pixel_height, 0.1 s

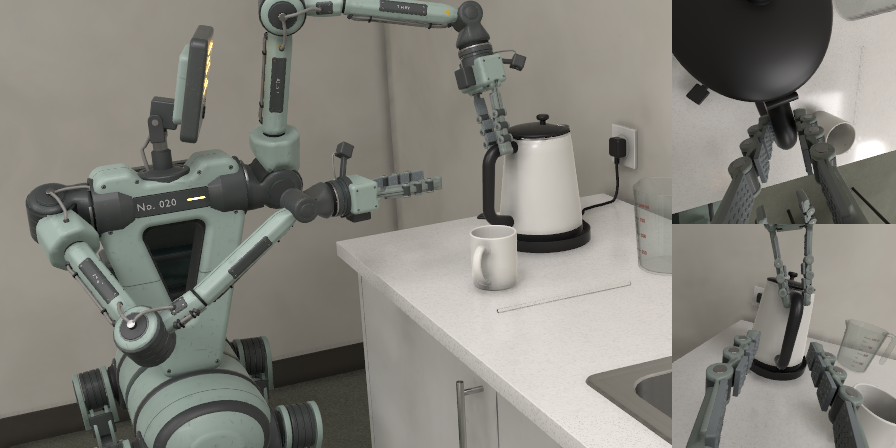R 117 480 1843, 90 1 44, 44 -1 -90, 53. L 265 440 1901, 16 94 -29, 46 -33 -82, 24. Camera 642, -2 28 96, 100 8 0

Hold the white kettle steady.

R438185147501502500500 L495143203500511500476
